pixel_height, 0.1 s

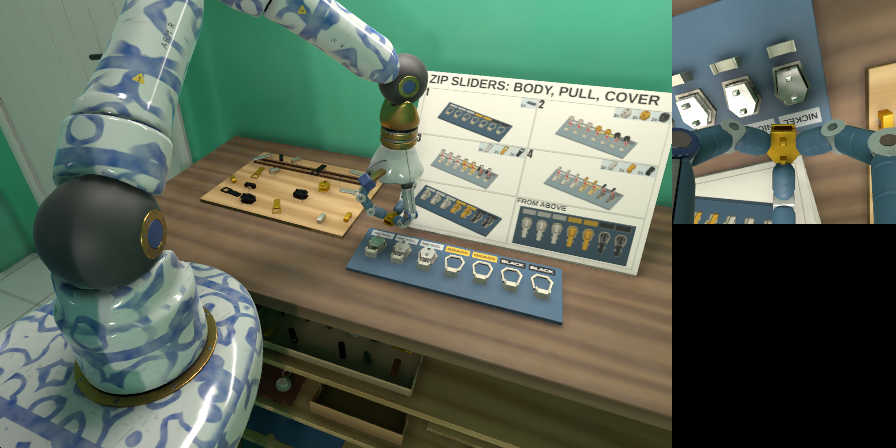R 96 444 659, 0 100 0, -38 -1 93, 22, tips 0 -20 133, 16 9 132, -16 9 132. Base. Camera 496, -1 57 82, 100 2 0

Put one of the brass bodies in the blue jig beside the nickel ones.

R415226052499490500485t500504498i496496497m502498499
